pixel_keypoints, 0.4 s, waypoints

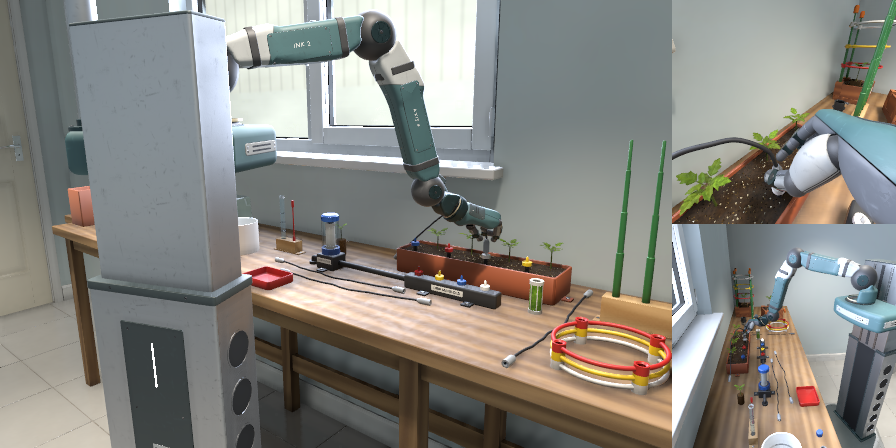R 378 35 1293, 30 60 75, 93 1 -37, 9, tips 17 30 124, 16 63 126, 6 44 65. Base. Camera 459, -2 -98 -22

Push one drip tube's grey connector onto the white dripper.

R645475501644519500653519502t498505500i500495500m500500510 B500500500
